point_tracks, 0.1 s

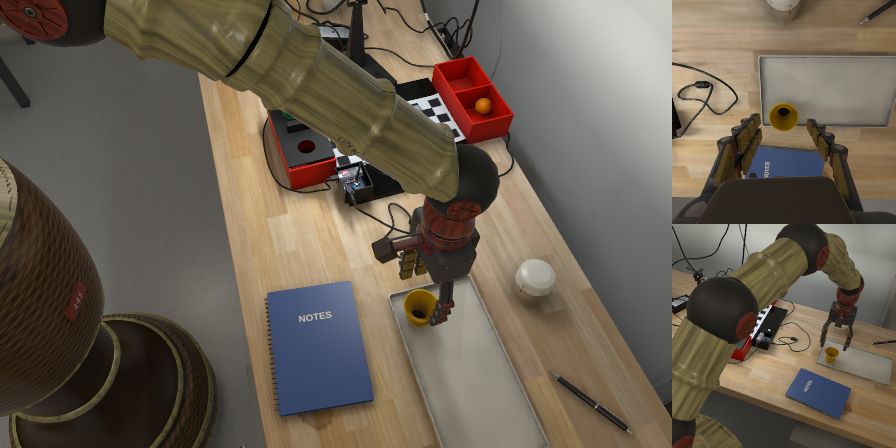R 138 105 802, 0 55 84, 31 80 -52, 74. Base. Camera 836, -1 -55 -83
0: (436.5, 252.4, 0.702)
1: (412.3, 265.7, 0.827)
2: (436.7, 318.5, 0.778)
base: (0.000, 0.000, 0.000)

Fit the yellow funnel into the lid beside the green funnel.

0: (435.6, 252.9, 0.705)
1: (412.1, 266.4, 0.830)
2: (436.4, 318.9, 0.781)
